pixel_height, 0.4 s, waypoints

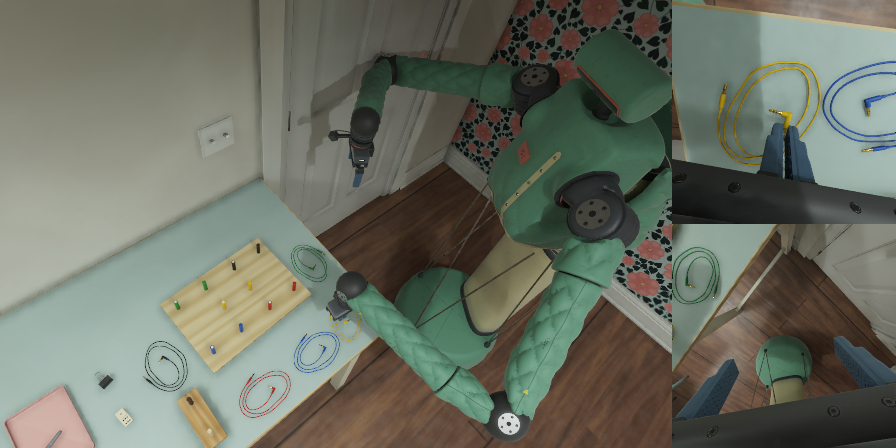R 191 1069 941, 0 100 0, -9 0 100, 110. L 177 1290 524, 0 100 0, -83 0 -55, 5. Camera 1328, 10 82 56, 99 -12 0

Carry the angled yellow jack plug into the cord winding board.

R353168259500500500500 L347295184499521510495
